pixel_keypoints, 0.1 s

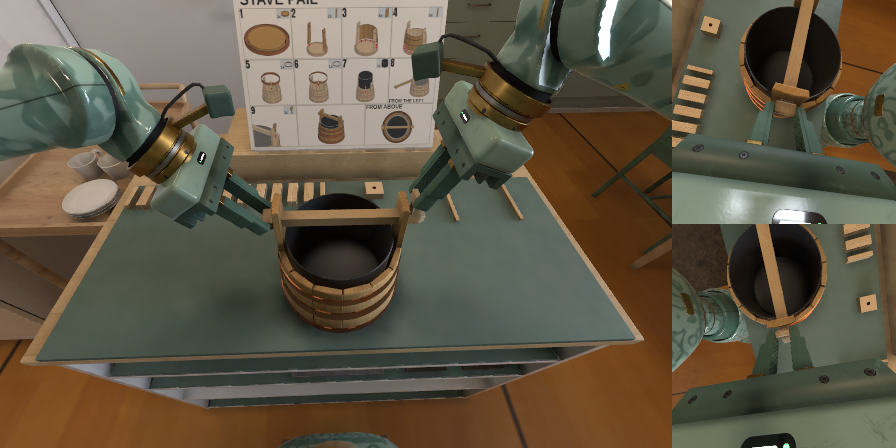R 112 -39 360, -36 59 72, -3 -78 62, 17. L -104 -11 384, 58 48 66, 5 79 -61, 27. Base. Camera 484, 0 -62 -78

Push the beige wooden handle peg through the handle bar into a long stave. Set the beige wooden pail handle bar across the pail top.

R655335506586465520583448490 L341405501423495523425479480
